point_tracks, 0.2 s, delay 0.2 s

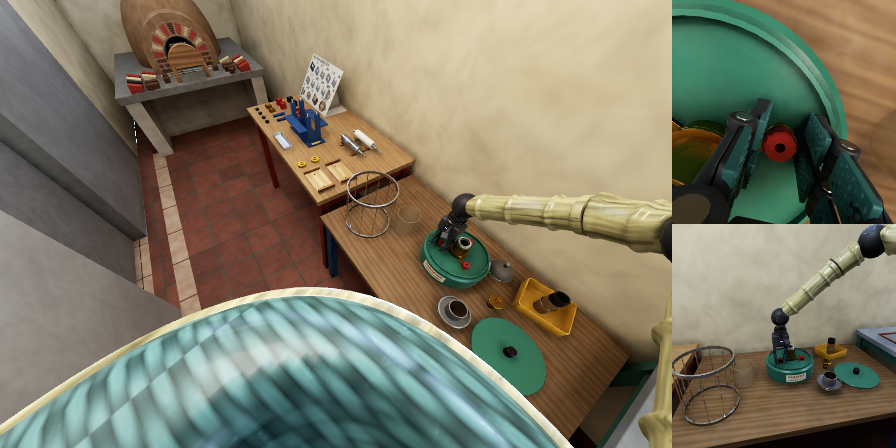R 445 78 952, 0 61 79, -50 -68 53, 33. Base. Camera 1621, 0 -61 -79
0: (451.4, 224.4, 0.857)
1: (444.5, 246.0, 0.938)
2: (435.2, 237.0, 0.966)
base: (0.000, 0.000, 0.000)

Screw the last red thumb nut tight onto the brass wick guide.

0: (452.6, 224.0, 0.858)
1: (447.1, 243.6, 0.946)
2: (434.7, 238.4, 0.962)
